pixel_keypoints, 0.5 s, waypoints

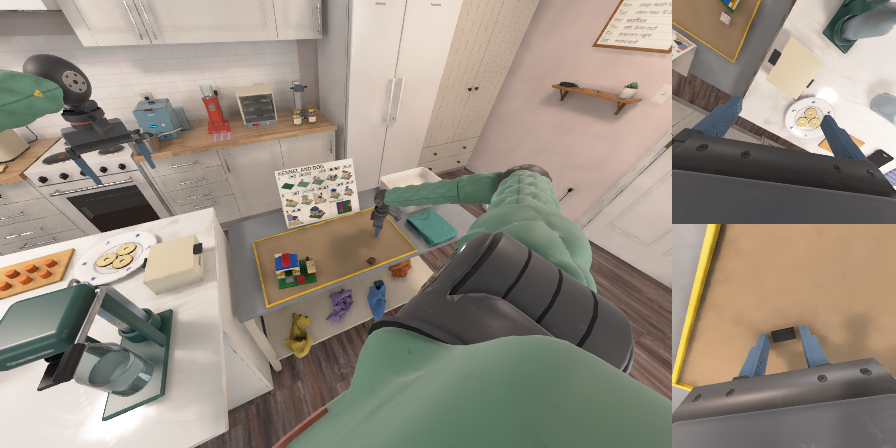R 215 37 1156, 0 73 69, -35 64 -68, 43. L -565 -141 600, 0 73 69, -71 48 -51, 110. Camera 846, 0 -73 -69

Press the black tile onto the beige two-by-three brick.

R544483500541507488540511513 L257352500
